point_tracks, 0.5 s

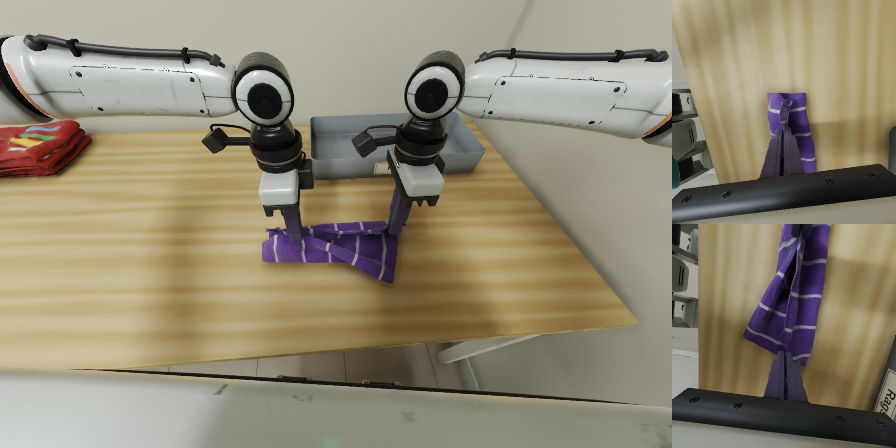R 121 5 469, 1 66 75, -7 -75 66, 2. L -79 17 454, 1 65 76, -7 -76 65, 2. Base. Head 3 53. Camera 435, 0 -61 -80
0: (407.2, 178.2, 0.379)
1: (395.0, 229.4, 0.462)
2: (392.5, 221.3, 0.476)
10: (284.8, 184.7, 0.363)
11: (295.5, 227.5, 0.461)
12: (295.0, 236.2, 0.447)
base: (0.000, 0.000, 0.000)
head: (0.052, 0.921)

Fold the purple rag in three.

0: (406.7, 169.7, 0.378)
1: (394.4, 221.6, 0.463)
2: (392.1, 214.4, 0.476)
10: (284.2, 175.9, 0.363)
11: (295.0, 220.4, 0.461)
12: (294.6, 228.1, 0.448)
head: (0.053, 0.919)
